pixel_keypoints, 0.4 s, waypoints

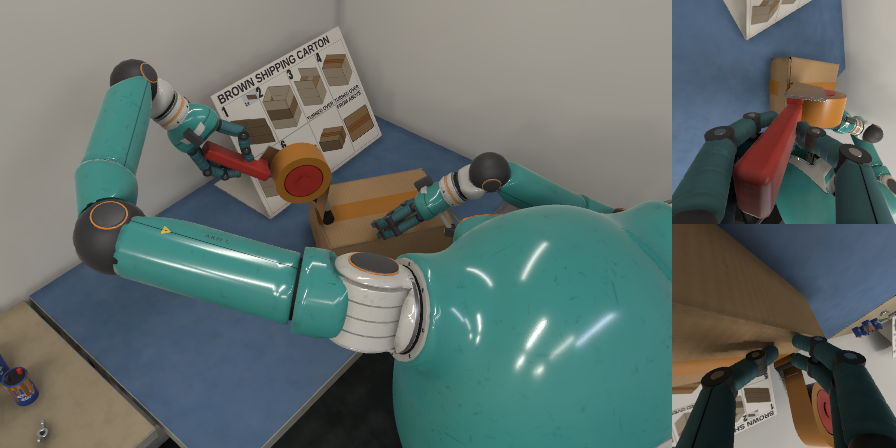R 94 0 1226, -76 39 51, -35 41 -84, 13, tips 0 -15 144, 12 17 147, -12 15 146. L -175 -111 1116, 58 45 68, 76 -59 -25, 17, tips 0 20 145, 12 -14 146, -12 -14 146. Base. Camera 1786, 0 -73 -69

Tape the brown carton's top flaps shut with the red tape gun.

R596465506550496510543510502t500487504i500500500m500500500 L328371505394399494388412494t500471486i500518492m500518492 B500500500
